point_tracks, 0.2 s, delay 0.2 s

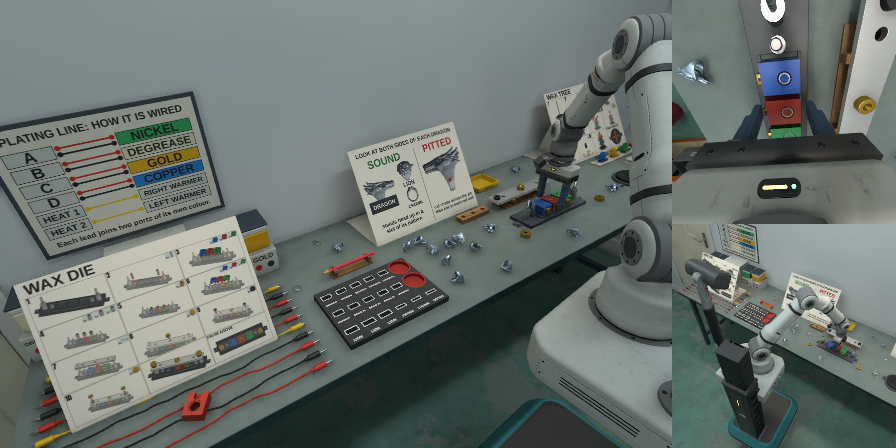R 693 -85 1198, 9 84 53, -47 -43 77, 62. Base. Camera 670, -9 -85 -53
0: (558.2, 162.0, 1.135)
1: (561.6, 201.5, 1.167)
2: (538.4, 192.0, 1.230)
base: (0.000, 0.000, 0.000)

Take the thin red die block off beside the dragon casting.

0: (558.3, 161.8, 1.135)
1: (558.6, 200.0, 1.175)
2: (541.3, 192.9, 1.221)
